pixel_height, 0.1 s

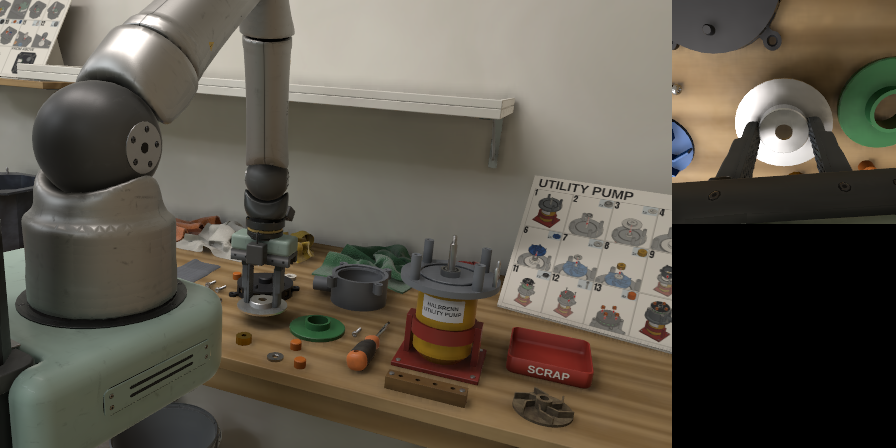R -109 403 980, 0 100 0, 96 0 -28, 45. Base. Camera 448, 2 25 97, 100 -7 0

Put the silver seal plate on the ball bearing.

R273270100500507500490
